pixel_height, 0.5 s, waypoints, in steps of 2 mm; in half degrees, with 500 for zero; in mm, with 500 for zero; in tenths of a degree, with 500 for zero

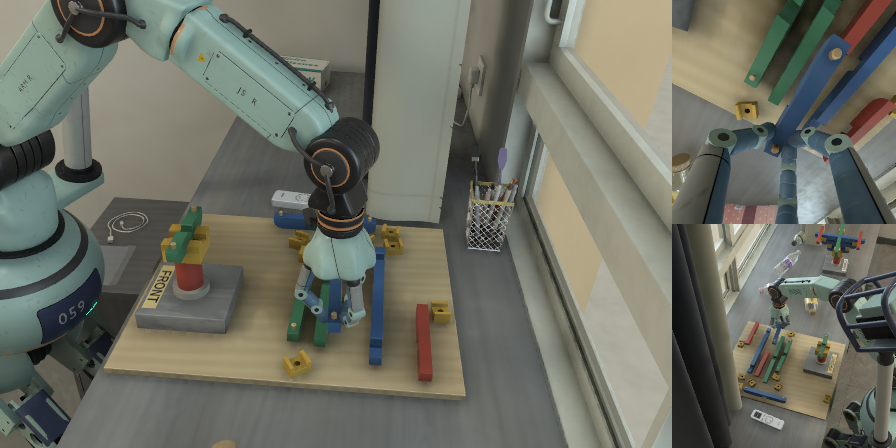R 20 570 649, 1 100 0, 100 -1 -4, 10, tips 0 -18 145, 5 9 141, -5 10 141. Base. Camera 1466, 2 54 84, 100 -3 0

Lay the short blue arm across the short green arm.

R310267478501461502510t500531481i476480476m523480477 B500500500
